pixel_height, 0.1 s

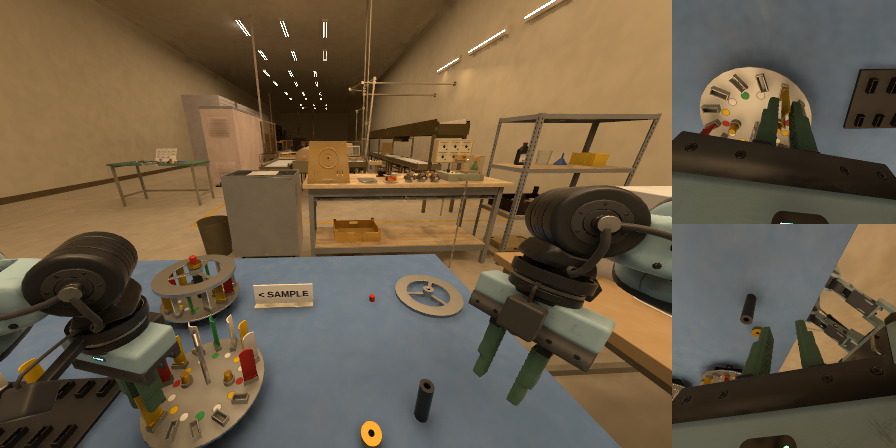R 204 279 195, -24 96 -13, 53 1 -85, 28. L -267 340 210, -1 100 1, -98 -1 19, 14. Base. Camera 433, 0 35 94, 100 0 0

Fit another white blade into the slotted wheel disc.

L139385116500496500500
